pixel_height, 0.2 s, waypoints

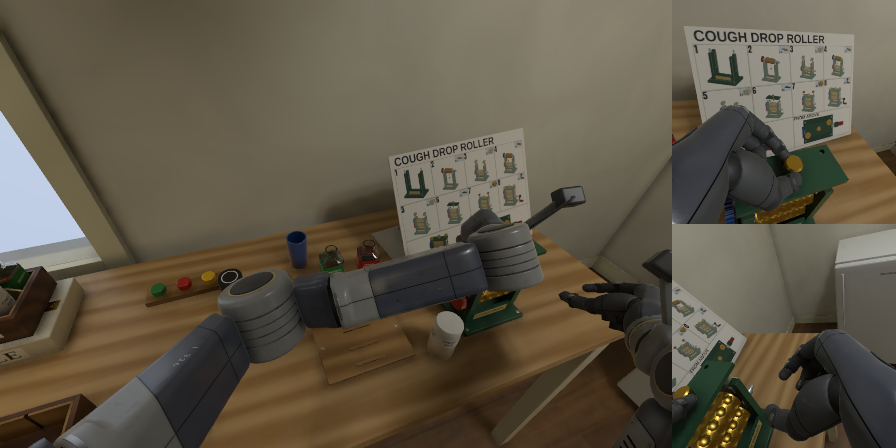R 388 392 312, -22 63 75, 95 -3 31, 18, tips 15 24 124, 15 70 125, 7 44 74, -10 40 66, -21 39 59. L 311 383 417, 68 69 24, 30 4 -95, 6, tips 17 -32 124, 16 -61 125, 7 -45 62, -10 -43 56, -22 -42 51. Base. Camera 583, 0 63 78, 100 0 0

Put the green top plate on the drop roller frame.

R580292191500500500501t500500500i500500500m500500500r500500500l500499500 L503246192499499500494t503465483i507537480m500500500r500500500l500500500 B500500500
